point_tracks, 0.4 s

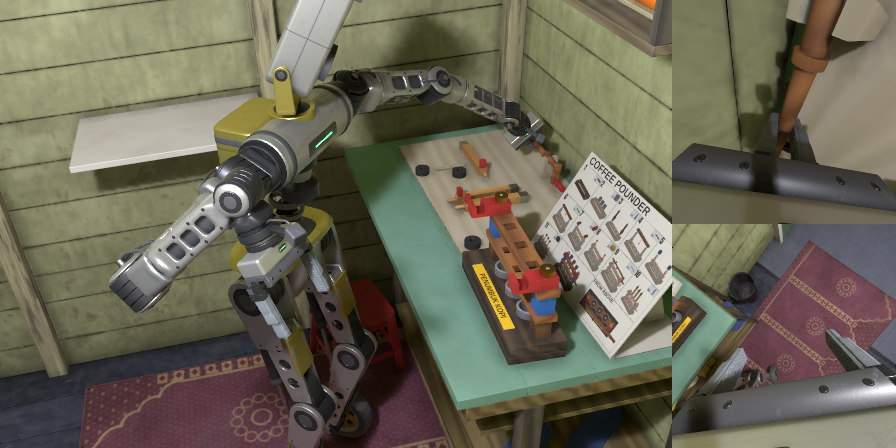R -53 129 1130, 43 84 33, -48 52 -71, 110. L 614 -248 2219, 56 32 76, -71 65 26, 17. Base. Camera 1162, -7 -82 -57
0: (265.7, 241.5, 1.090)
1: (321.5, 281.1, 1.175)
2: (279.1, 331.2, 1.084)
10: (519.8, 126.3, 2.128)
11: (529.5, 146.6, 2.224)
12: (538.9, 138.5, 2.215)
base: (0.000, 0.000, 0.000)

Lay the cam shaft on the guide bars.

0: (266.0, 241.4, 1.090)
1: (321.6, 281.1, 1.176)
2: (279.2, 331.1, 1.084)
10: (521.0, 117.9, 2.110)
11: (532.8, 136.9, 2.204)
12: (537.9, 132.4, 2.199)
